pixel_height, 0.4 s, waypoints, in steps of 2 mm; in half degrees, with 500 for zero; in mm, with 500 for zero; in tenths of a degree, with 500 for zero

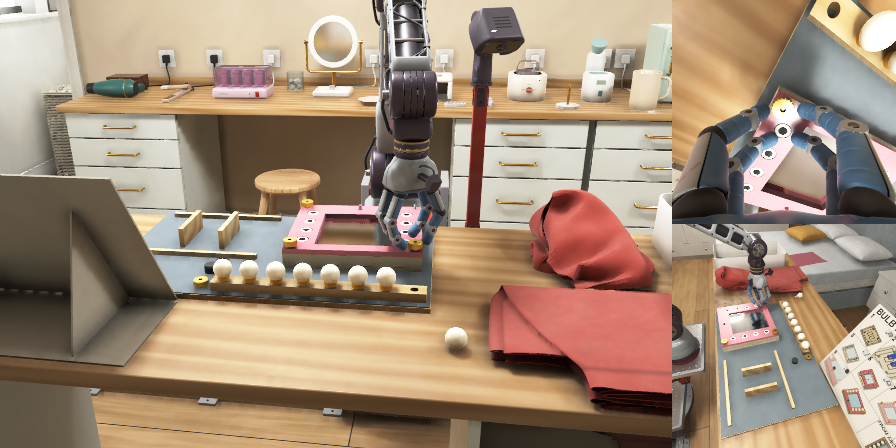R 122 446 1055, 0 100 0, -92 0 -39, 29, tips 19 -23 146, 18 23 146, -18 16 144, -18 -15 144. Base. Camera 1314, -1 37 93, 100 2 0

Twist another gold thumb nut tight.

R403238434499392500499t500500500i500499500m500506502r500493502 B500500500
